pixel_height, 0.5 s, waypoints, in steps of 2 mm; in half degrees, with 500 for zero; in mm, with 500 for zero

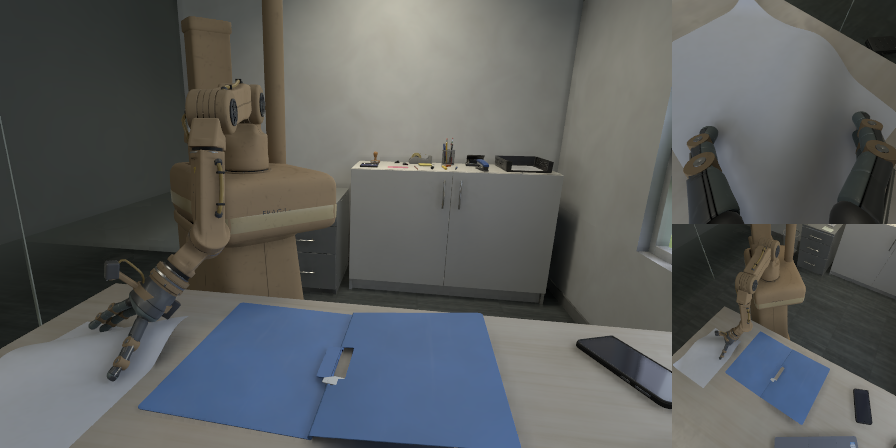R -350 348 543, -62 67 -42, -59 -4 81, 106, tips 0 -73 116, 10 71 117, -10 75 115. Camera 1107, 0 26 97, 100 -1 0

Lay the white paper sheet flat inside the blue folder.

R125340380501511500500t500505503i500500500m500497502
